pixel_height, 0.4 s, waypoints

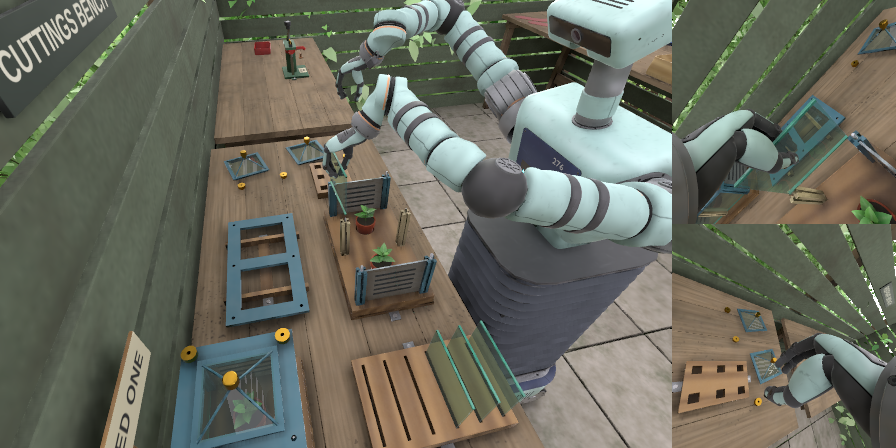R 35 399 934, 0 100 0, -84 0 54, 29, tips 13 19 104, 20 60 105, 6 60 105. L 0 458 655, -3 100 -2, 98 4 21, 0, tips 13 -33 104, 20 -46 105, 5 -45 105. Base. Camera 690, -1 69 72, 100 1 0

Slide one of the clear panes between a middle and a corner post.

R349095291500499500499t500501500i500500500m500500500 L337170233500500500499t501493498i499503499m500504498 B500500500
